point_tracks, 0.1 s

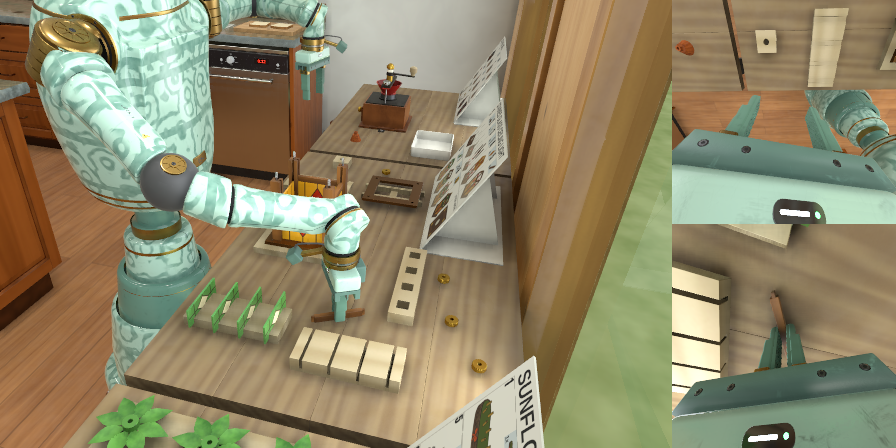R 5 172 990, -3 86 51, -24 -50 83, 9. L -65 -380 1470, -1 86 52, -49 45 -75, 64. Base. Camera 1468, 3 -86 -51
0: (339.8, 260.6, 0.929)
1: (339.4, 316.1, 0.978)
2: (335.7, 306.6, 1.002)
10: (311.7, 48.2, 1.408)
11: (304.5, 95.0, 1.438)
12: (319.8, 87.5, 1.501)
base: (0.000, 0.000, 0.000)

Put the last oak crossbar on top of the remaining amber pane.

0: (339.9, 252.3, 0.921)
1: (339.0, 307.3, 0.974)
2: (336.4, 300.7, 0.990)
10: (311.7, 48.2, 1.408)
11: (304.5, 95.0, 1.438)
12: (319.8, 87.5, 1.502)
